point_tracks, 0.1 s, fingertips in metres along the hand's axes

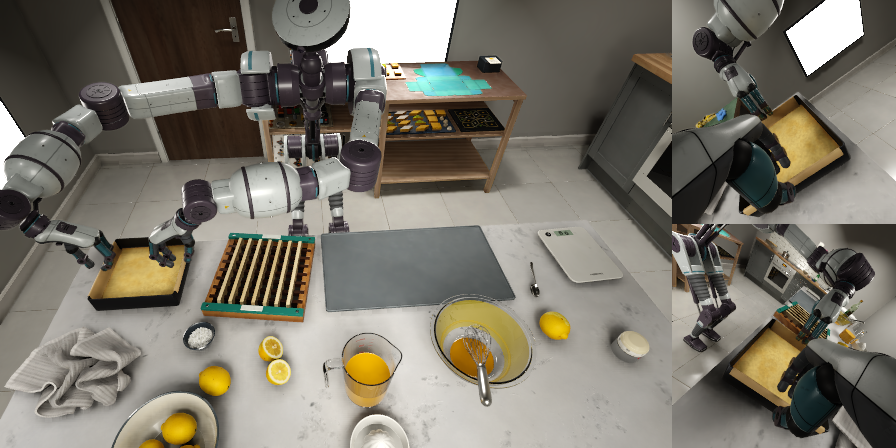R -689 110 1086, 1 75 66, 100 -7 6, 24, tips 21 36 153, 30 80 154, 6 81 155. L -459 99 1099, 0 74 67, 100 -5 5, 24, tips 22 -36 153, 30 -80 155, 6 -80 154. Base. Camera 913, 0 -72 -70
0: (77.1, 230.6, 1.007)
1: (88.4, 261.6, 1.085)
2: (104.3, 260.5, 1.088)
3 thumb: (0.021, 0.036, 0.153)
4 index: (0.030, 0.080, 0.154)
5 middle: (0.006, 0.081, 0.155)
10: (165.4, 226.5, 1.019)
11: (185.6, 256.4, 1.100)
12: (170.1, 257.3, 1.097)
13 thumb: (0.022, -0.036, 0.153)
14 index: (0.030, -0.080, 0.155)
15 middle: (0.006, -0.080, 0.154)
base: (0.000, 0.000, 0.000)

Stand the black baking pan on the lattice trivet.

0: (80.1, 235.2, 1.017)
1: (91.0, 265.6, 1.096)
2: (106.8, 264.5, 1.098)
3 thumb: (0.021, 0.035, 0.153)
10: (167.3, 231.1, 1.030)
11: (187.1, 260.3, 1.111)
12: (171.8, 261.2, 1.109)
13 thumb: (0.022, -0.035, 0.153)
14 index: (0.030, -0.081, 0.154)
15 middle: (0.006, -0.081, 0.154)
